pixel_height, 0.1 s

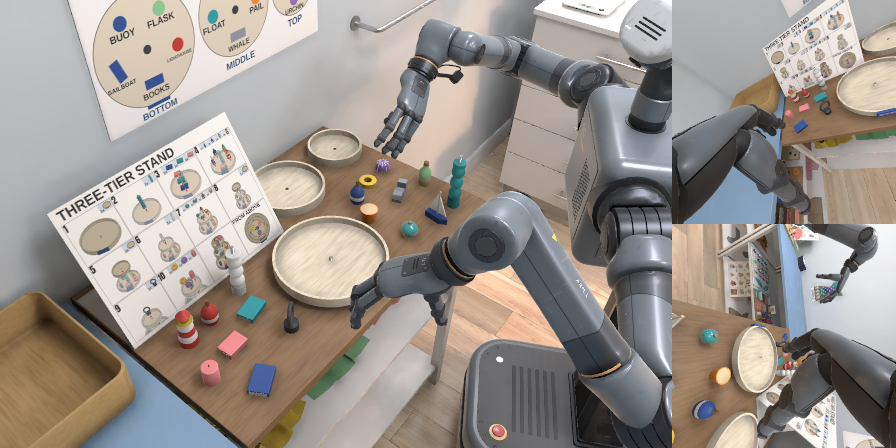R 115 748 1094, -57 82 -2, -2 -3 -100, 96, tips 17 -13 122, 29 106 123, 6 107 125, -18 107 121. L 94 705 576, 0 100 0, 98 0 -21, 96, tips 17 13 122, 29 -106 123, 6 -107 125, -18 -107 121. Base. Camera 970, 0 68 74, 100 0 0

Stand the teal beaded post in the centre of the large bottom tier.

R409138206504493477500t500500500i500500500m500500500r500500500 L400310265
